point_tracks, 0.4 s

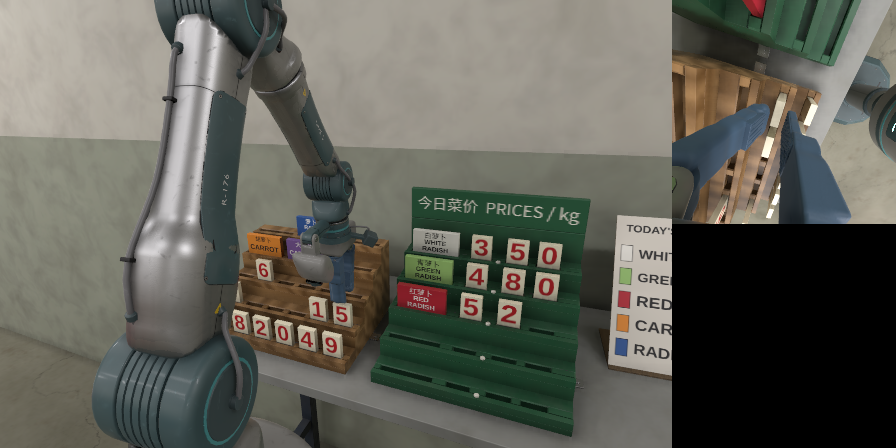R 7 147 896, 8 91 40, -43 40 -81, 20. Base. Camera 593, -6 -94 -35
0: (333.4, 242.2, 0.848)
1: (342.4, 289.2, 0.912)
2: (334.2, 299.4, 0.880)
base: (0.000, 0.000, 0.000)

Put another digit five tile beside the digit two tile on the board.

0: (334.5, 252.8, 0.858)
1: (343.3, 298.5, 0.923)
2: (335.3, 308.9, 0.891)
